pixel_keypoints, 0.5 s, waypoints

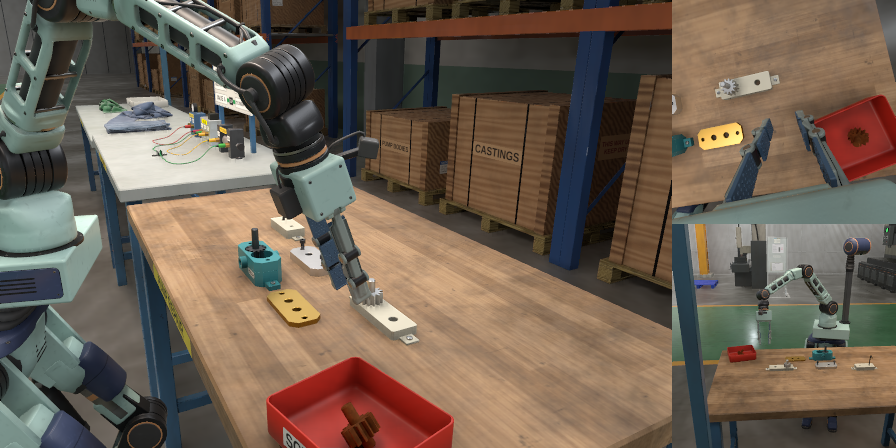R 16 76 718, 30 84 45, 50 27 -82, 42. Base. Camera 431, 0 -95 -31

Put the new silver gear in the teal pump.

R528435638508541597548544658 B500500500
